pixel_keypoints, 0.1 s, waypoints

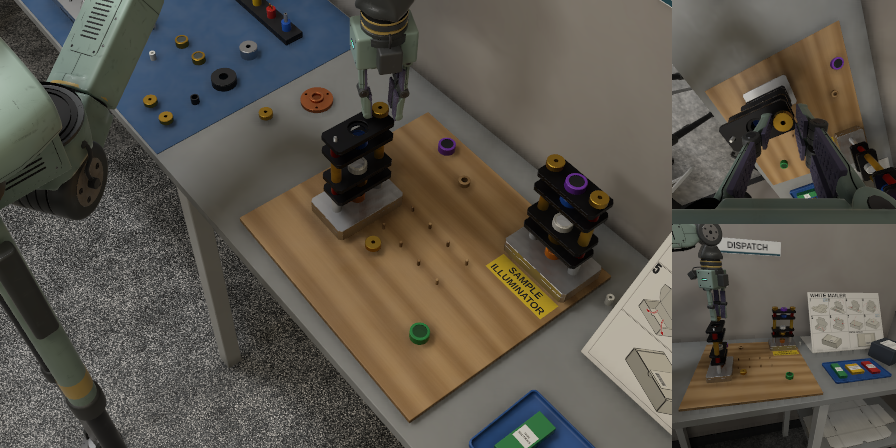R 66 -176 1244, 2 60 80, 98 -16 10, 29. Base. Camera 1909, -1 -60 -80

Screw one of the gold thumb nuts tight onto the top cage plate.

R546225500538324499549315501 B501500500
